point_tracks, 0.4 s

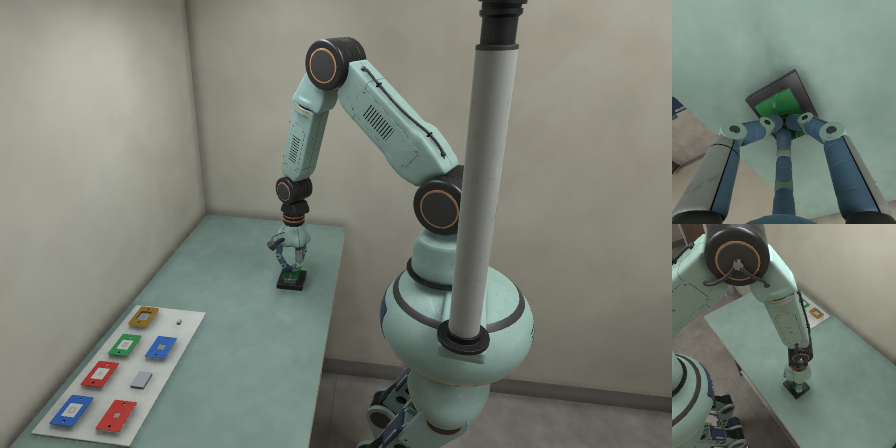R -124 128 1240, -5 89 46, -42 -44 80, 6, tips 0 -11 146, 10 6 146, -10 6 146. Base. Camera 739, 5 -89 -46
0: (292.8, 230.6, 1.185)
1: (294.1, 269.1, 1.229)
2: (291.0, 264.4, 1.250)
3: (0.000, -0.011, 0.146)
4: (0.010, 0.006, 0.146)
5: (-0.010, 0.006, 0.146)
base: (0.000, 0.000, 0.000)

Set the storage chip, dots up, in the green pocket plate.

0: (292.3, 231.1, 1.184)
1: (294.1, 270.4, 1.225)
2: (290.1, 264.2, 1.252)
3: (0.000, -0.016, 0.147)
4: (0.012, 0.007, 0.147)
5: (-0.013, 0.008, 0.147)
